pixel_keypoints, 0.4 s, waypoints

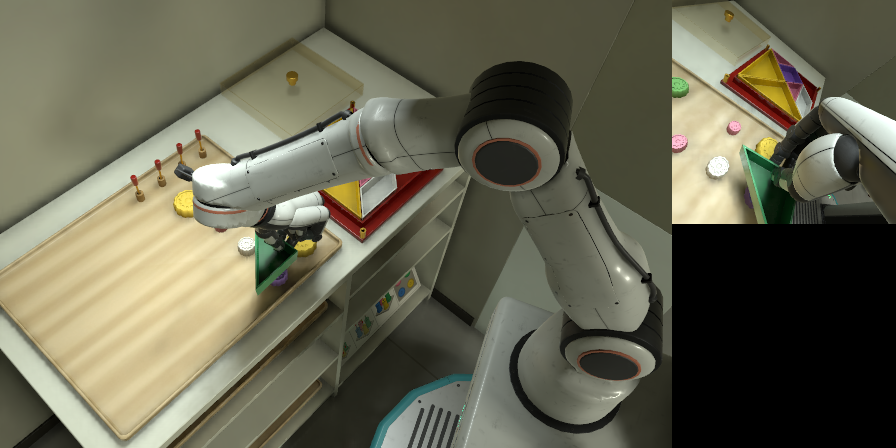R -96 28 1142, -7 60 79, 66 -57 49, 0, tips 21 57 176, 33 75 178, 9 76 177, -14 60 80, -31 59 72. Base. Camera 1044, 4 -58 -81

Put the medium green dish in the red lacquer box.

R508389561500458557507450556t503529488i497485494m499487493r500501500l500500500 B500500500
